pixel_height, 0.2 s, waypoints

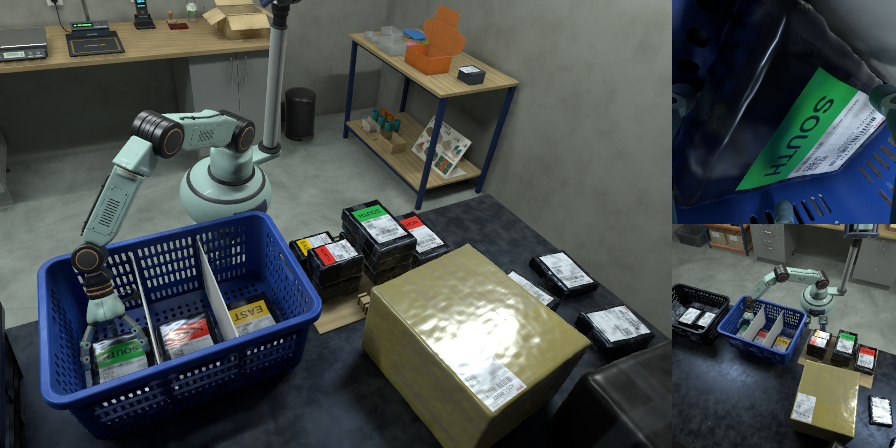R -483 1036 705, 24 84 -48, 38 -54 -75, 141, tips 0 -79 146, 68 39 147, -68 39 147. Base. Camera 1104, 5 63 77, 100 -8 0

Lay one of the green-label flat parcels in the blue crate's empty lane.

R115346070500500500498t500503501i500500500m500500500 B500500500
